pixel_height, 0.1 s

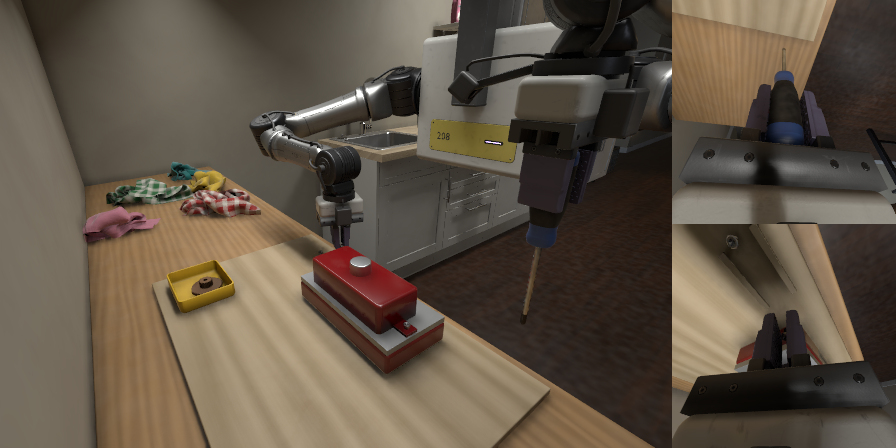R -2 343 698, 0 100 0, 98 0 22, 9. L 206 110 317, 0 100 0, 82 0 57, 29. Base. Camera 427, -1 40 92, 100 3 0

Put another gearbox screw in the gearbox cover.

R350239096500530500491 L551190318500500500472 B500500500
